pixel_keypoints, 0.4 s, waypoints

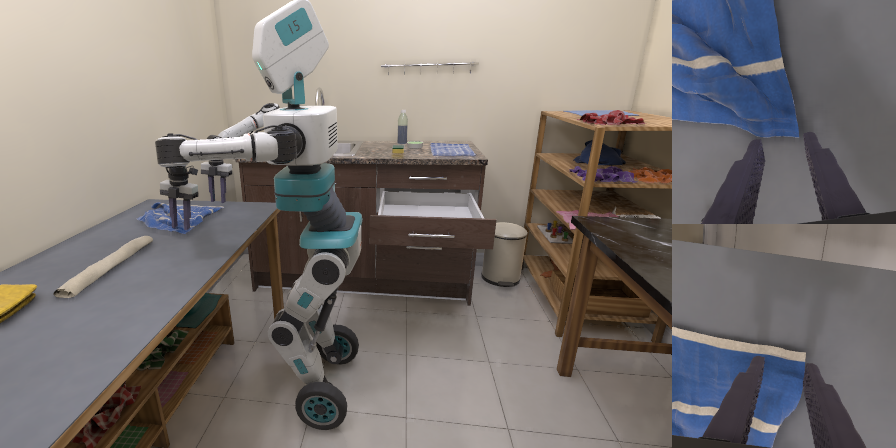R -539 -113 1840, -5 93 36, 98 11 -14, 39. L -592 4 1534, -10 93 37, 98 16 -15, 40. Base. Camera 1351, -2 -94 -35

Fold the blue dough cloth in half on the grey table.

R378421499373459500388460498 L340452500351498498334495500 B500500500
